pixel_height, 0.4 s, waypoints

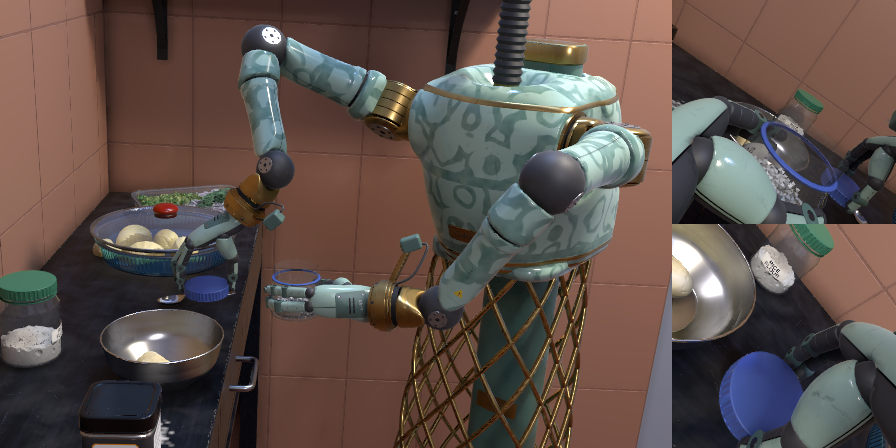R -166 477 1124, 1 100 0, -100 1 -8, 56, tips 13 6 105, 17 75 105, 3 73 105. L -26 430 1016, -57 17 80, 81 0 58, 62, tips 12 -9 104, 17 -84 106, 3 -83 106. Camera 559, 2 31 95, 100 -6 0

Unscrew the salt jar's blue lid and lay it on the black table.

R196311028500537501486t502533493i499475498m501491498 L298286130500500500486t503464491i499517502m500516499
